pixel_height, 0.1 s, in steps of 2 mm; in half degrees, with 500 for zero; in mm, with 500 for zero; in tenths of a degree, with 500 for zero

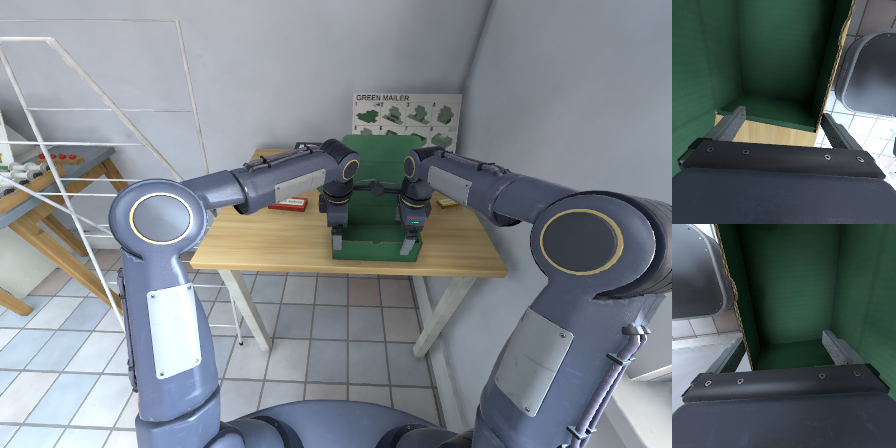R 180 476 472, -2 99 10, 4 -10 99, 110. L 5 463 480, 1 99 16, -3 16 -99, 109. Base. Camera 1346, 0 68 73, 100 0 0

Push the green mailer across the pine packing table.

R396223434500500500500 L334222432493500500501 B500500500
